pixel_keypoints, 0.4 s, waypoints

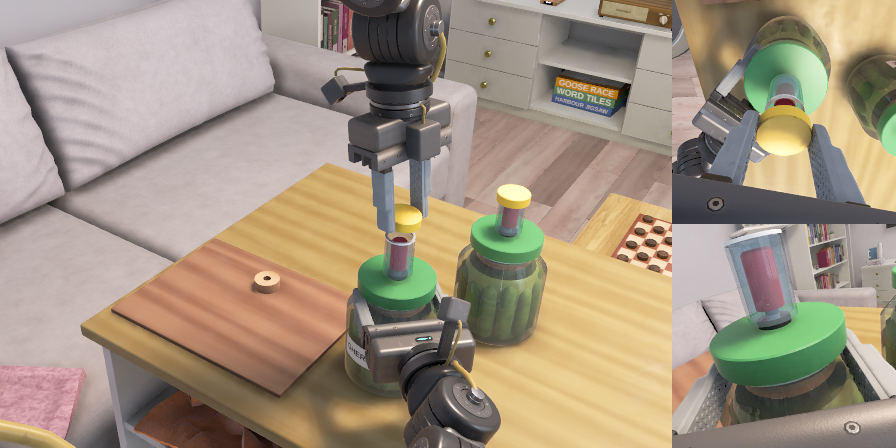R 73 87 919, -19 -53 83, 98 -8 17, 83. L 75 -12 863, 7 89 44, 77 -33 55, 41. Camera 1429, 2 -85 -53

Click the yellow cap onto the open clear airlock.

R589709502523614503598602501 L563353510581491507549513514
